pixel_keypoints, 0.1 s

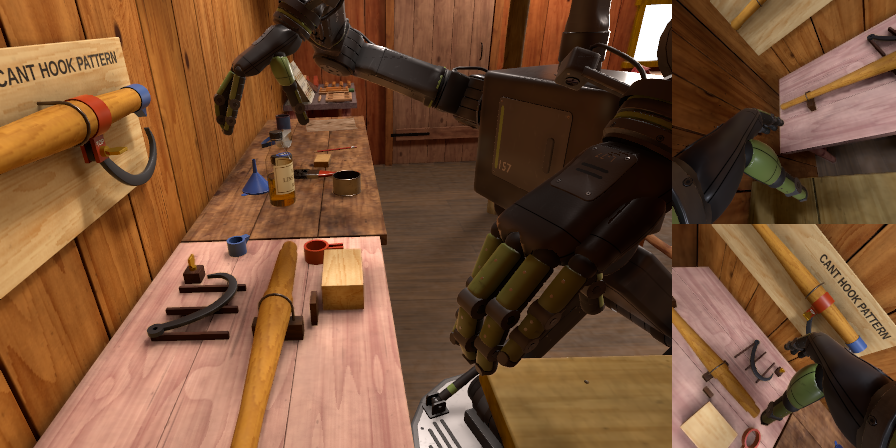R -108 -157 667, 5 90 44, -95 18 -26, 96, tips 15 -12 123, 21 106 124, 4 106 125, -13 107 122, -28 104 102. L 152 73 336, 5 90 44, 95 -18 26, 96, tips 15 12 123, 21 -106 124, 4 -106 125, -13 -107 122, -28 -104 102. Base. Camera 1232, -5 -90 -43

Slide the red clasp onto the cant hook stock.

R429235539466350537404361528t500512501i500488501m500488500r500488500l500491505 L721419499 B500500500
